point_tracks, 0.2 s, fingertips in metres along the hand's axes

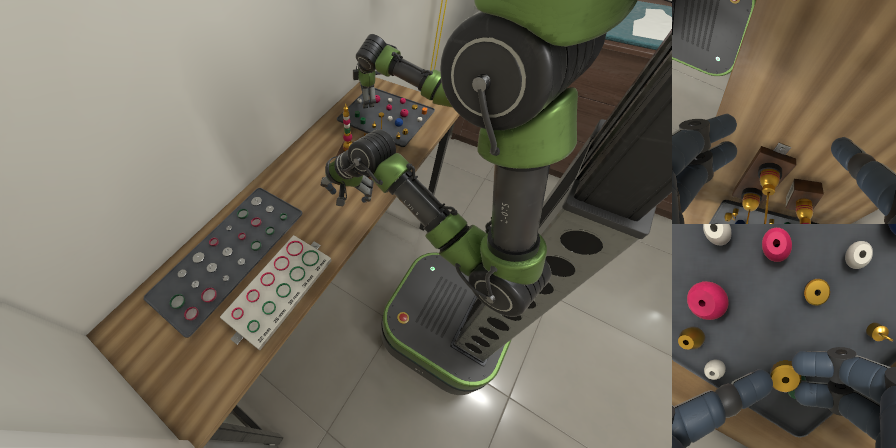R 111 -443 1216, 7 56 82, 16 81 -57, 13, tips 0 -16 129, 12 14 131, -12 14 130. L 35 -85 896, 14 32 94, -97 -15 19, 71, tips 0 45 145, 12 -43 146, -12 -43 147. Base. Camera 1629, -8 -56 -82
0: (365.5, 71.1, 1.117)
1: (364.4, 99.2, 1.225)
2: (366.3, 104.7, 1.206)
3 thumb: (0.000, -0.016, 0.129)
4 index: (0.012, 0.014, 0.131)
5 middle: (-0.012, 0.014, 0.130)
10: (342.8, 171.0, 0.784)
11: (331.7, 189.4, 0.905)
12: (364.7, 193.9, 0.887)
13 thumb: (0.000, 0.045, 0.145)
14 index: (0.012, -0.043, 0.146)
15 middle: (-0.012, -0.043, 0.147)
base: (0.000, 0.000, 0.000)

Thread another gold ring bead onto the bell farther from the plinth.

0: (369.0, 67.6, 1.044)
1: (367.2, 98.3, 1.151)
2: (370.1, 103.2, 1.134)
3 thumb: (0.000, -0.015, 0.128)
4 index: (0.012, 0.012, 0.129)
5 middle: (-0.012, 0.013, 0.130)
10: (343.0, 171.1, 0.783)
11: (331.7, 189.5, 0.905)
12: (364.9, 194.0, 0.887)
